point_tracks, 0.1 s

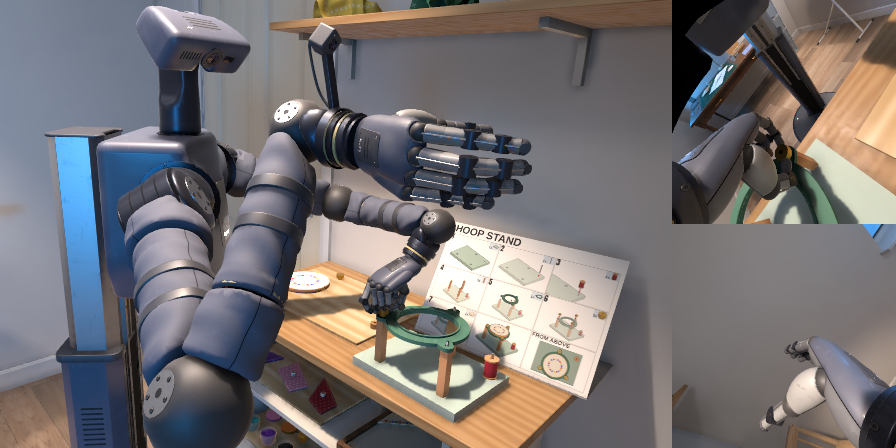R 151 -77 477, 100 5 -2, -4 33 -94, 96, tips 15 -12 123, 21 106 124, 4 106 125, -13 107 122, -28 104 102. L 101 194 1085, -4 96 26, 94 -5 35, 10, tips 18 -29 106, 18 -64 108, 7 -44 63, -10 -41 57, -22 -41 51. Base. Camera 600, 4 -96 -26
0: (367.5, 135.6, 0.479)
1: (480.7, 131.4, 0.531)
2: (513.6, 153.2, 0.422)
3: (0.015, -0.012, 0.123)
4: (0.021, 0.106, 0.124)
5: (0.004, 0.106, 0.125)
6: (-0.013, 0.107, 0.122)
7: (-0.028, 0.104, 0.102)
10: (386.0, 260.8, 1.054)
11: (388.6, 313.0, 1.090)
12: (375.9, 314.7, 1.080)
13: (0.018, -0.029, 0.106)
14: (0.018, -0.064, 0.108)
15: (0.007, -0.044, 0.063)
16: (-0.010, -0.041, 0.057)
17: (-0.022, -0.041, 0.051)
base: (0.000, 0.000, 0.000)

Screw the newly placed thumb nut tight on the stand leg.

0: (367.2, 135.4, 0.479)
1: (480.2, 131.1, 0.532)
2: (513.2, 152.7, 0.422)
10: (385.9, 261.5, 1.053)
11: (386.3, 314.0, 1.088)
12: (377.3, 314.4, 1.084)
13: (0.018, -0.037, 0.103)
14: (0.019, -0.054, 0.104)
15: (0.007, -0.045, 0.062)
16: (-0.010, -0.043, 0.056)
17: (-0.021, -0.041, 0.052)
